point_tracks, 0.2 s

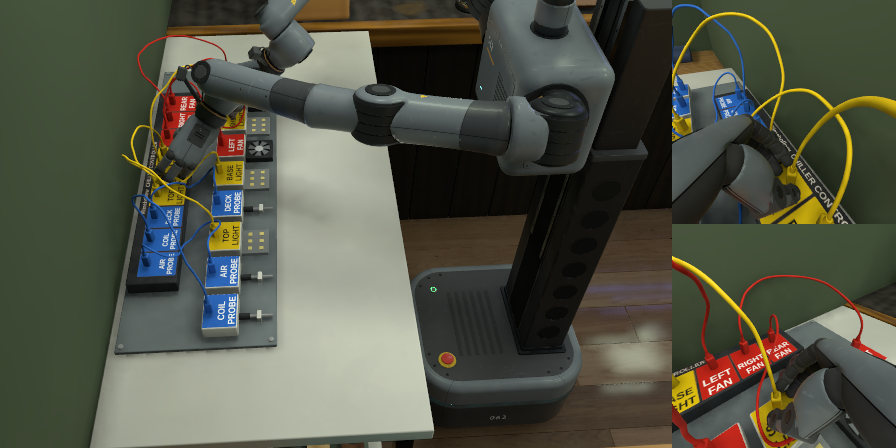R -242 -259 1558, -38 87 30, -66 -49 58, 24, tips 17 27 124, 25 65 124, 6 69 125, -13 40 68. L -351 -121 1434, -58 40 71, 18 -78 59, 21, tips 17 -28 124, 25 -66 124, 6 -66 125, -13 -40 66. Base. Camera 1040, 0 -67 -74
0: (245.4, 57.0, 1.522)
1: (232.5, 111.4, 1.545)
2: (221.4, 103.8, 1.571)
3: (0.017, 0.027, 0.124)
4: (0.025, 0.065, 0.124)
5: (0.006, 0.069, 0.125)
6: (-0.013, 0.040, 0.068)
10: (189.3, 135.6, 1.349)
11: (167.8, 157.1, 1.446)
12: (161.2, 171.7, 1.422)
13: (0.017, -0.028, 0.124)
14: (0.025, -0.066, 0.124)
15: (0.006, -0.066, 0.125)
16: (-0.013, -0.040, 0.066)
base: (0.000, 0.000, 0.000)

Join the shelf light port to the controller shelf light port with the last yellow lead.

0: (248.5, 45.7, 1.514)
1: (235.3, 100.4, 1.539)
2: (224.6, 93.2, 1.563)
3: (0.017, 0.029, 0.124)
4: (0.025, 0.064, 0.125)
5: (0.006, 0.070, 0.126)
6: (-0.013, 0.041, 0.070)
10: (193.5, 128.9, 1.327)
11: (171.6, 151.4, 1.424)
12: (164.9, 165.5, 1.401)
13: (0.017, -0.029, 0.124)
14: (0.025, -0.065, 0.125)
15: (0.006, -0.066, 0.124)
16: (-0.013, -0.041, 0.067)
